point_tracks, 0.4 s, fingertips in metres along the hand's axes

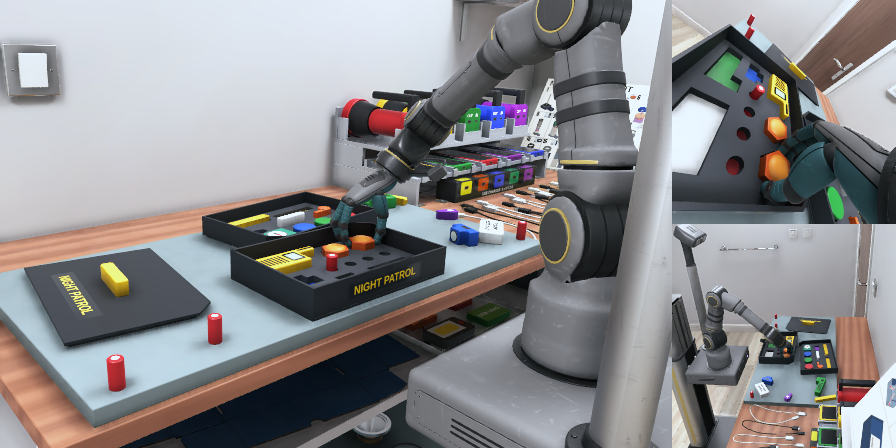R 41 25 1004, -4 95 30, -97 3 -24, 37, tips 13 13 105, 18 63 105, 4 63 105. Base. Camera 360, 4 -96 -29
0: (364.0, 166.3, 0.968)
1: (376.7, 237.4, 1.011)
2: (343.1, 238.8, 0.997)
3 thumb: (0.013, 0.013, 0.105)
4 index: (0.018, 0.063, 0.105)
5 middle: (0.004, 0.063, 0.105)
base: (0.000, 0.000, 0.000)

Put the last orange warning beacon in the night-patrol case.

0: (364.5, 156.3, 0.964)
1: (377.1, 228.2, 1.007)
2: (343.6, 229.4, 0.993)
3 thumb: (0.013, 0.016, 0.105)
4 index: (0.018, 0.061, 0.105)
5 middle: (0.004, 0.061, 0.105)
